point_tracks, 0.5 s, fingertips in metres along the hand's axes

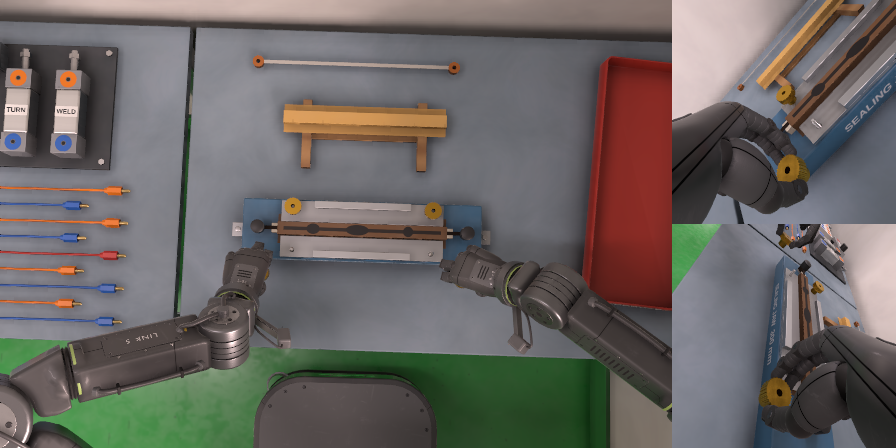R 202 88 1149, 2 11 99, -91 -40 6, 21, tips 12 22 104, 20 56 105, 5 56 105, -8 36 47, -19 35 43. L -120 78 1150, 0 13 99, -17 98 -12, 22, tips 14 -23 104, 19 -56 105, 5 -58 105, -8 -36 47, -18 -35 43. Base. Camera 1240, 0 -11 -99
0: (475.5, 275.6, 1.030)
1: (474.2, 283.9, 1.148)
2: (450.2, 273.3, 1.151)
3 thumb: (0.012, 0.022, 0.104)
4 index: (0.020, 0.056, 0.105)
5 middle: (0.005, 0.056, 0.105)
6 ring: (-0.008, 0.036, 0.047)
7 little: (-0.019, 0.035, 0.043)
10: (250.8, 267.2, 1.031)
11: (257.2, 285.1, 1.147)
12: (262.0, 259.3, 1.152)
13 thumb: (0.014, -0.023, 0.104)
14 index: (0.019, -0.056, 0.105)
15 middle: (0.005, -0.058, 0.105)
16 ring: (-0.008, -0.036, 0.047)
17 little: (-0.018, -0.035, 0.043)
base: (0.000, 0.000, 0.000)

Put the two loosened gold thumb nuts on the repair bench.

0: (480.7, 288.9, 1.087)
1: (471.3, 296.4, 1.205)
2: (461.2, 283.9, 1.208)
3 thumb: (0.013, 0.033, 0.101)
4 index: (0.019, 0.051, 0.103)
5 middle: (0.005, 0.051, 0.103)
7 little: (-0.018, 0.035, 0.043)
10: (240.6, 280.5, 1.089)
11: (244.5, 288.5, 1.208)
12: (255.3, 276.6, 1.210)
13 thumb: (0.014, -0.033, 0.102)
14 index: (0.019, -0.050, 0.103)
15 middle: (0.005, -0.054, 0.104)
16 ring: (-0.008, -0.035, 0.047)
17 little: (-0.018, -0.034, 0.043)
